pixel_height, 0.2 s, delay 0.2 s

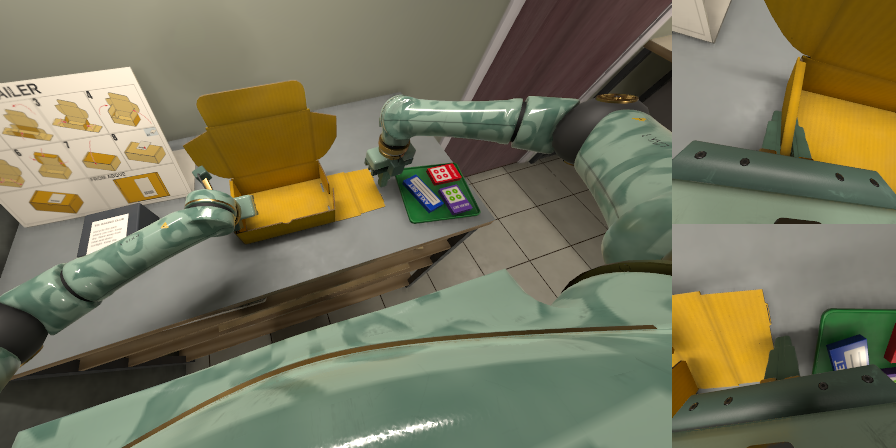R 131 527 416, -1 100 1, 93 0 37, 0. L -251 521 322, -16 82 56, 96 0 28, 9. Base. Camera 546, 0 88 47, 100 0 0

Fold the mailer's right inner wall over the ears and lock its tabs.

R380183008500500500500 L239209019500500500499 B500500500
